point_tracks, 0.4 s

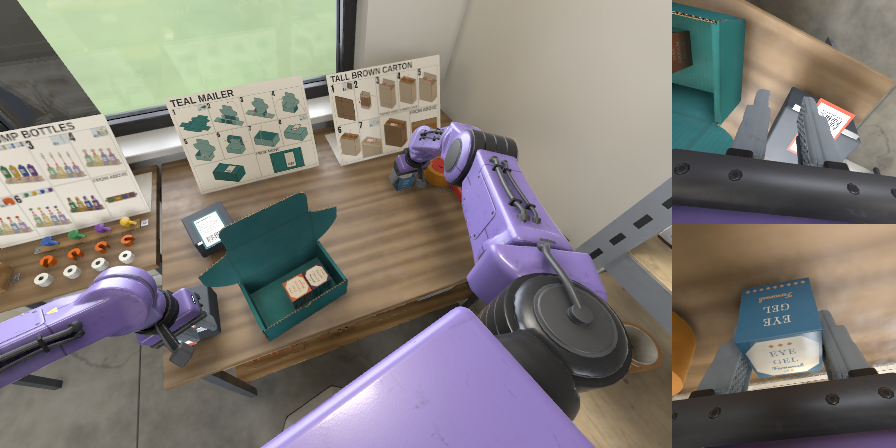R 226 -162 989, -10 28 95, -95 24 -17, 60. L -268 208 576, 14 50 86, -82 54 -18, 28. Base. Head -32 54. Camera 742, 0 -58 -81
0: (413.6, 158.2, 0.874)
1: (411.6, 173.2, 0.996)
2: (390.3, 178.1, 0.982)
10: (161.2, 313.8, 0.473)
11: (189.8, 334.9, 0.571)
12: (211.6, 320.3, 0.580)
base: (0.000, 0.000, 0.000)
head: (-0.558, 0.949)

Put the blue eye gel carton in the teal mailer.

0: (419.5, 138.8, 0.806)
1: (414.4, 157.7, 0.927)
2: (394.9, 162.8, 0.913)
10: (161.5, 313.2, 0.474)
11: (190.0, 334.4, 0.572)
12: (211.7, 319.8, 0.581)
